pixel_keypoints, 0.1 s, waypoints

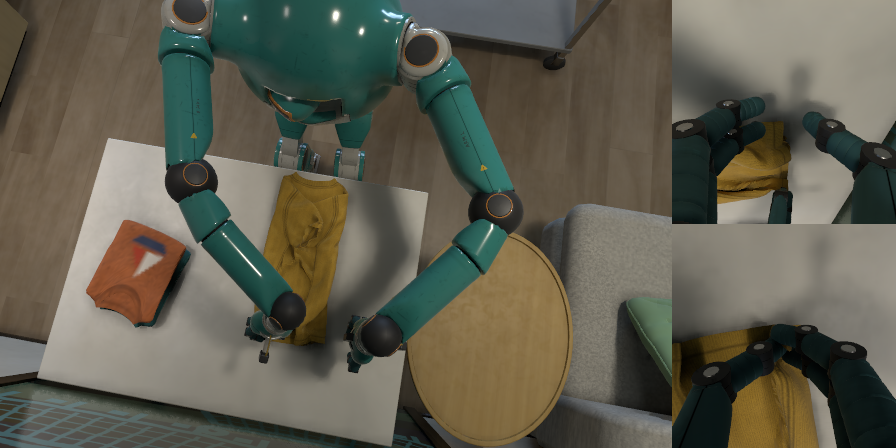R -173 253 1107, -35 38 86, -93 -28 -25, 0, tips 0 -6 145, 12 -2 143, -12 5 148. L 38 266 1060, -17 30 94, -17 93 -33, 30, tips 0 24 145, 12 -23 146, -12 -23 147. Base. Camera 1179, -1 -21 -98

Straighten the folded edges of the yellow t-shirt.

R448648515433664510426660508t500530479i500484490m500473483 L529672500514697499518659501t500500500i500500500m500500500 B501500500
